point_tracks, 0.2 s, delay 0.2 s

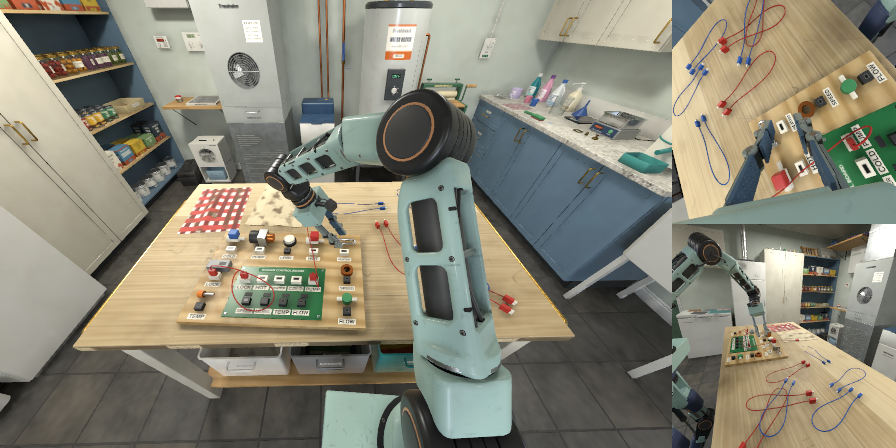R 8 40 718, 48 58 66, -24 81 -53, 36. Base. Camera 678, 0 -74 -68
0: (317.3, 212.8, 0.639)
1: (339.4, 228.4, 0.733)
2: (335.3, 243.1, 0.703)
base: (0.000, 0.000, 0.000)

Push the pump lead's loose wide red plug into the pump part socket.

0: (312.0, 199.1, 0.682)
1: (330.7, 212.5, 0.786)
2: (322.6, 225.6, 0.770)
